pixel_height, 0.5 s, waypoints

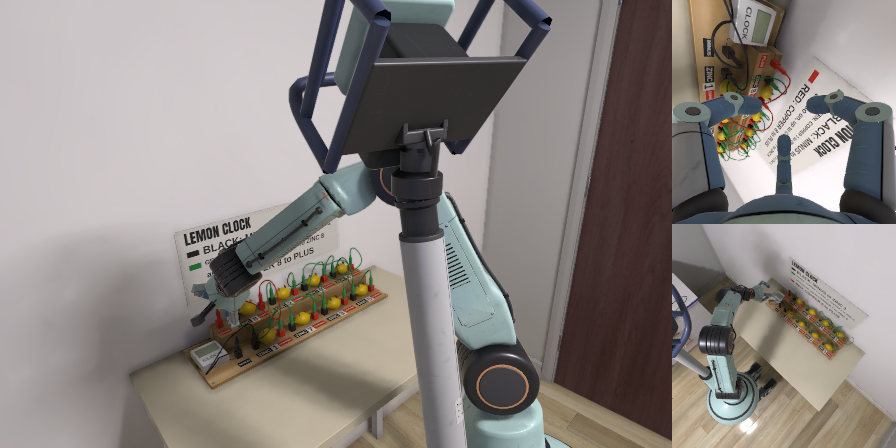R -288 475 827, -36 62 69, -34 -78 53, 55, tips 0 -35 136, 31 18 137, -31 18 137. Base. Camera 697, -1 34 94, 100 4 0

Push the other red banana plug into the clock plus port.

done
